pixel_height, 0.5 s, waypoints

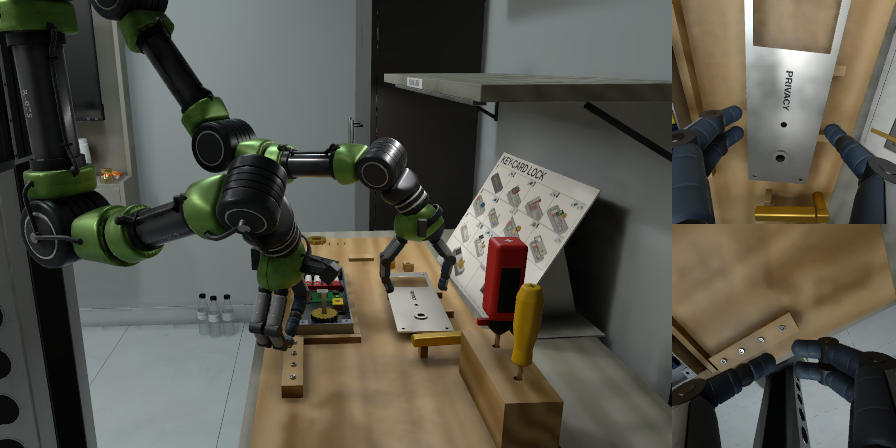R -72 372 722, 0 100 1, -38 1 -93, 14, tips 0 -16 129, 12 15 131, -12 15 131. L 148 394 996, -2 100 0, 100 2 2, 83, tips 0 51 146, 12 -50 147, -12 -49 147. Base. Camera 465, 0 27 96, 100 0 0

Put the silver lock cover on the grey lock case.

R285340093500500500501t500500500i500500500m500500499 L415295044500501501501t500499500i500500500m500500500 B500500500
